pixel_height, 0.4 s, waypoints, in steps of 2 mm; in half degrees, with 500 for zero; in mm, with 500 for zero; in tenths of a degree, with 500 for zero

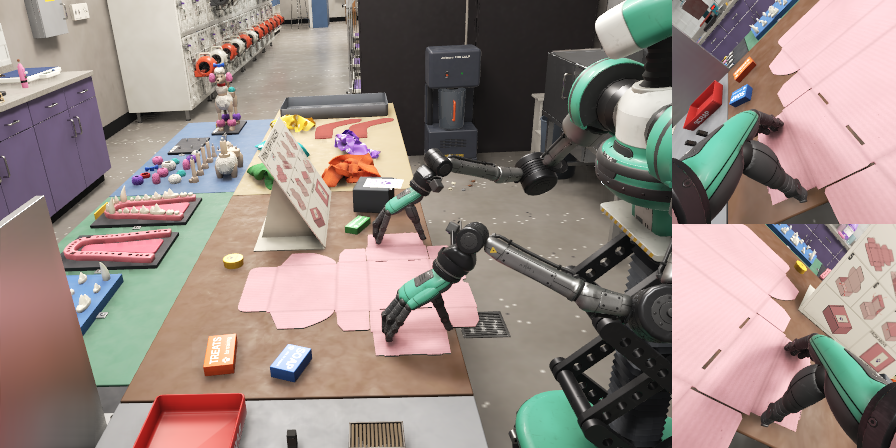R 136 657 1391, 3 100 -2, -100 3 1, 96, tips 15 -12 123, 21 106 124, 4 106 125, -13 107 122, -28 104 102. L 128 654 967, 5 100 0, 100 -5 -2, 96, tips 15 12 123, 21 -106 124, 4 -106 125, -13 -107 122, -28 -104 102. Base. Camera 1476, -2 40 92, 100 5 0

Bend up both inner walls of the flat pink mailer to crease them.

R399237409500500499500t500500500m500500500 L417328409500500500500t500500500 B500500500
